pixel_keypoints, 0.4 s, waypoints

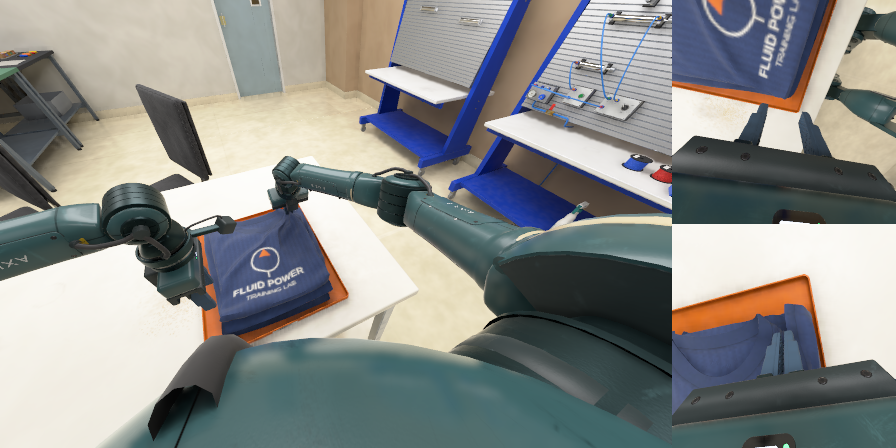R -159 -47 751, -18 40 90, 90 -30 32, 4. L -248 130 431, 0 69 73, 44 65 -62, 44. Base. Camera 581, 0 -69 -72

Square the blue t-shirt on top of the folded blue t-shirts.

R457443498451474493454473491 L339545501 B500500500
